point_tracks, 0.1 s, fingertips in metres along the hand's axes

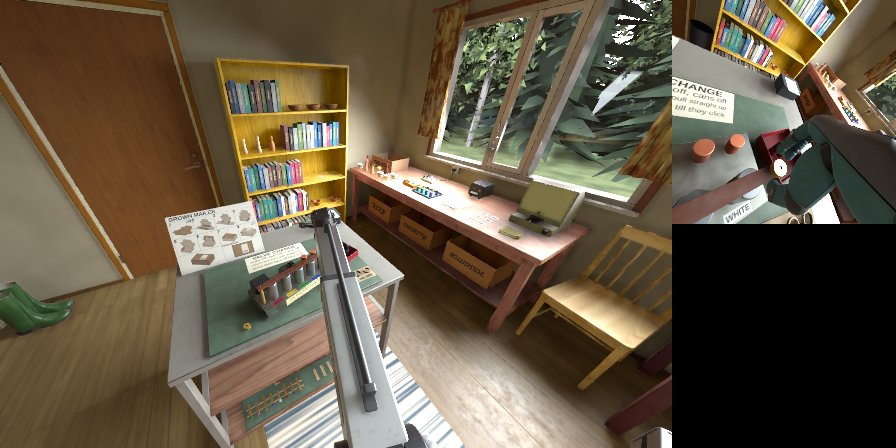R -52 89 1046, 0 86 51, 14 -51 85, 37, tips 15 21 121, 24 73 123, 7 74 123, -9 31 78, -18 32 69. Base. Camera 798, 0 -86 -51
0: (323.0, 219.8, 0.984)
1: (322.6, 245.7, 1.022)
2: (324.9, 238.5, 1.070)
3 thumb: (0.015, 0.021, 0.121)
4 index: (0.024, 0.073, 0.123)
5 middle: (0.007, 0.074, 0.123)
6 ring: (-0.009, 0.031, 0.078)
7 little: (-0.018, 0.032, 0.069)
base: (0.000, 0.000, 0.000)

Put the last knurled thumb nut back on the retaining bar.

0: (315.6, 222.1, 0.953)
1: (315.9, 248.7, 0.990)
2: (317.8, 241.1, 1.039)
5 middle: (0.007, 0.073, 0.123)
7 little: (-0.018, 0.033, 0.070)
